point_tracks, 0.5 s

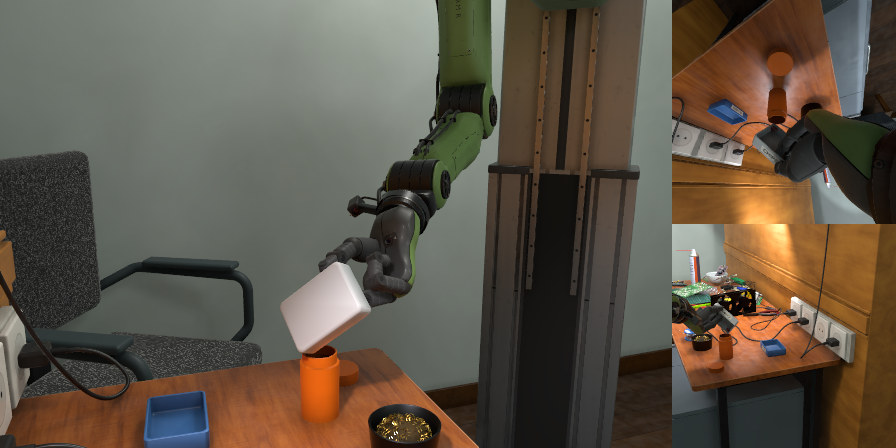R -4 53 597, -65 0 -76, 24 95 -20, 0, tips 16 39 124, 24 58 126, 6 51 125, -10 43 56. Camera 323, 0 -98 -20
0: (396.1, 266.7, 0.688)
1: (328.6, 264.6, 0.599)
2: (333.1, 283.2, 0.595)
3: (0.016, 0.039, 0.124)
4: (0.024, 0.058, 0.126)
5: (0.006, 0.051, 0.125)
6: (-0.010, 0.043, 0.056)

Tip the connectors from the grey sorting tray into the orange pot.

0: (398.8, 279.1, 0.696)
1: (334.6, 266.5, 0.608)
2: (338.0, 284.8, 0.602)
3: (0.015, 0.046, 0.122)
4: (0.023, 0.057, 0.125)
5: (0.006, 0.045, 0.122)
